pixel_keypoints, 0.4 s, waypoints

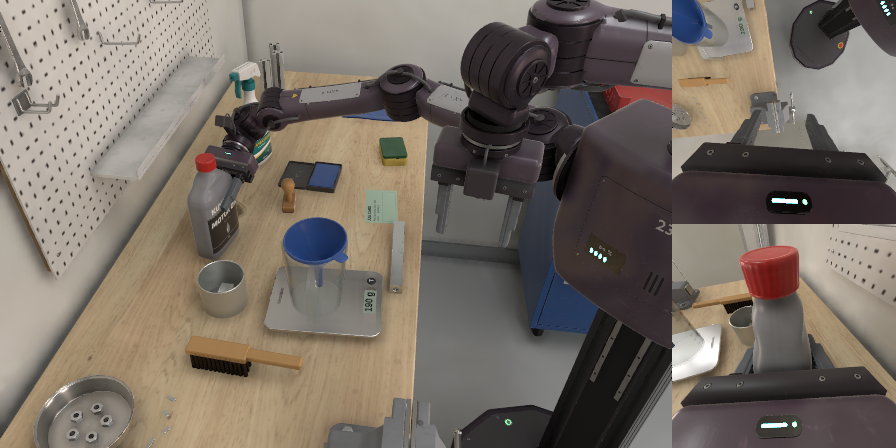R -260 -47 1172, -32 86 -40, -93 -22 27, 57. L 166 5 680, 1 77 64, 94 21 -27, 64. Camera 1739, 0 -77 -64

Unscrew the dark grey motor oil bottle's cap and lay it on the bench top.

R396374481386449481358438479 L652378500
